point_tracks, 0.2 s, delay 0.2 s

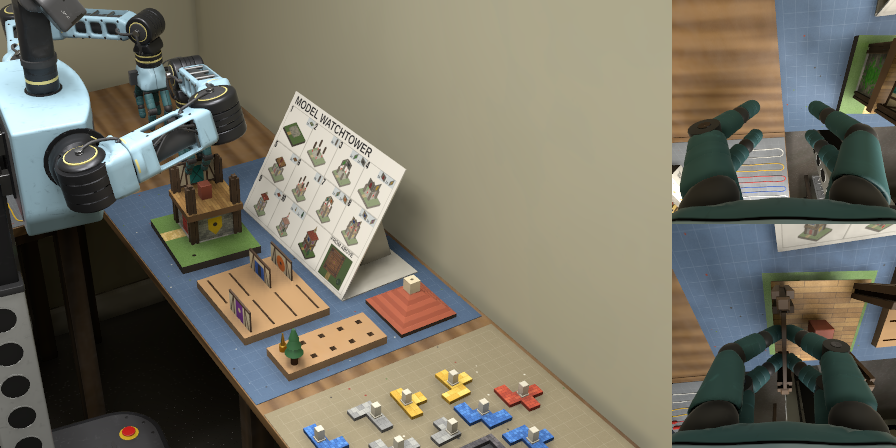R -310 -129 2333, 1 86 52, 44 46 -77, 0, tips 19 -7 130, 19 6 131, -19 7 131, -19 -6 131. L -417 -246 2440, 0 84 54, 45 48 -75, 50, tips 19 33 131, 19 -33 131, -19 -33 131, -19 33 131. Base. Camera 1305, 0 -84 -54
0: (189.9, 115.1, 2.271)
1: (192.7, 162.7, 2.341)
2: (195.8, 166.5, 2.326)
3: (0.019, -0.007, 0.130)
4: (0.019, 0.006, 0.131)
5: (-0.019, 0.007, 0.131)
6: (-0.019, -0.006, 0.131)
10: (149.0, 67.9, 2.375)
11: (158.8, 122.2, 2.413)
12: (149.0, 109.8, 2.466)
13: (0.019, 0.033, 0.131)
14: (0.019, -0.033, 0.131)
15: (-0.019, -0.033, 0.131)
16: (-0.019, 0.033, 0.131)
base: (0.000, 0.000, 0.000)

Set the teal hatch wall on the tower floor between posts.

0: (189.9, 117.9, 2.274)
1: (192.8, 165.3, 2.344)
2: (195.9, 169.1, 2.329)
3: (0.019, 0.014, 0.117)
4: (0.019, -0.028, 0.104)
5: (-0.019, -0.028, 0.103)
6: (-0.019, 0.028, 0.104)
10: (149.0, 68.0, 2.375)
11: (158.7, 122.2, 2.413)
12: (149.0, 109.8, 2.466)
13: (0.019, 0.033, 0.132)
15: (-0.019, -0.032, 0.131)
16: (-0.019, 0.032, 0.131)
